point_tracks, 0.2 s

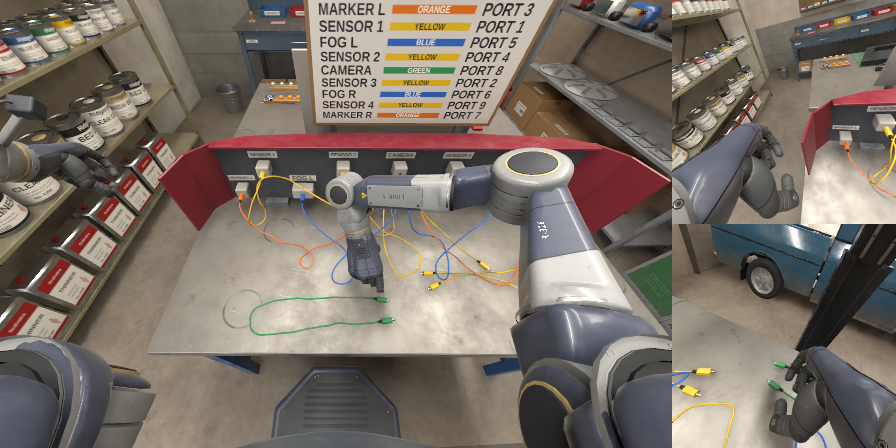R 110 125 592, 35 51 79, 2 83 -55, 15, tips 17 25 106, 17 68 107, 6 43 74, -10 40 66, -21 39 59. L -446 -83 485, 32 42 85, 50 68 -53, 15, tips 18 -26 106, 17 -69 107, 6 -44 74, -10 -41 66, -22 -40 59. Base. Head 0 52. Camera 1436, 0 -61 -79
0: (367.2, 253.3, 0.497)
1: (377.9, 266.2, 0.601)
2: (379.7, 279.6, 0.582)
3: (0.017, 0.025, 0.106)
4: (0.017, 0.068, 0.107)
5: (0.006, 0.043, 0.074)
6: (-0.010, 0.040, 0.066)
7: (-0.021, 0.039, 0.059)
10: (38.0, 141.1, 0.383)
11: (119.2, 187.8, 0.476)
12: (119.0, 177.7, 0.495)
13: (0.018, -0.026, 0.106)
14: (0.017, -0.069, 0.107)
15: (0.006, -0.044, 0.074)
16: (-0.010, -0.041, 0.066)
17: (-0.022, -0.040, 0.059)
base: (0.000, 0.000, 0.000)
head: (-0.002, 0.908)

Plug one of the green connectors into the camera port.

0: (357.3, 262.0, 0.506)
1: (371.8, 278.5, 0.601)
2: (371.0, 292.0, 0.580)
4: (0.017, 0.069, 0.108)
6: (-0.010, 0.040, 0.065)
7: (-0.022, 0.039, 0.059)
10: (38.2, 141.0, 0.383)
11: (119.4, 187.7, 0.476)
12: (119.1, 177.6, 0.495)
14: (0.017, -0.069, 0.108)
17: (-0.021, -0.040, 0.059)
head: (-0.005, 0.907)
